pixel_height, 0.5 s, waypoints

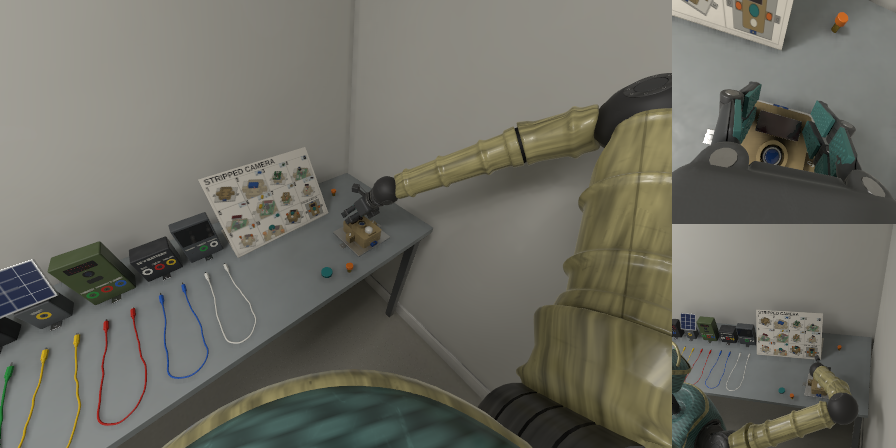R 72 569 694, -36 80 49, 80 0 60, 67. Base. Head -14 42. Camera 652, 0 67 74, 100 0 0

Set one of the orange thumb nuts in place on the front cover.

R354207119496506497500 B500500500
